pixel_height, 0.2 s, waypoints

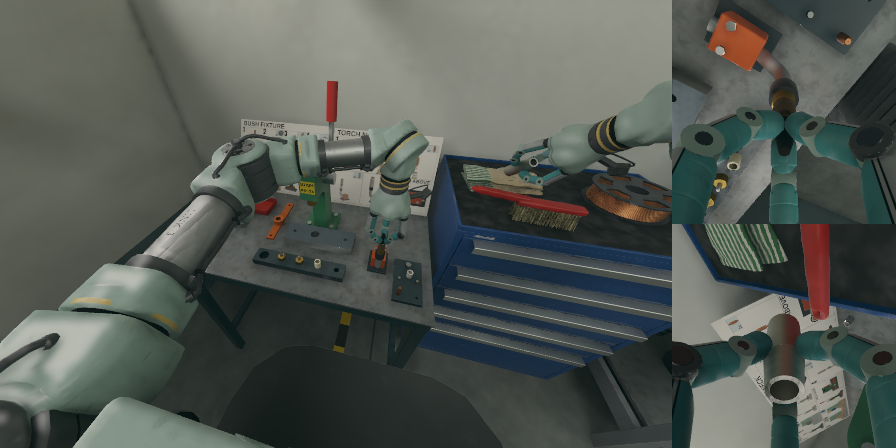R 452 261 492, -7 71 70, -84 33 -42, 20, tips 0 -17 145, 15 9 145, -16 10 145. L 121 411 400, 0 100 0, 74 -1 -67, 5, tips 0 10 146, 9 -4 146, -10 -6 147. Base. Head 14 42. Camera 592, 0 67 74, 100 0 0

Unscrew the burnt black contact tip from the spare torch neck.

R524165332499500500486t500517491i475487482m525487484 L383236182500476500517t501477485i473514480m530518477 B500500500
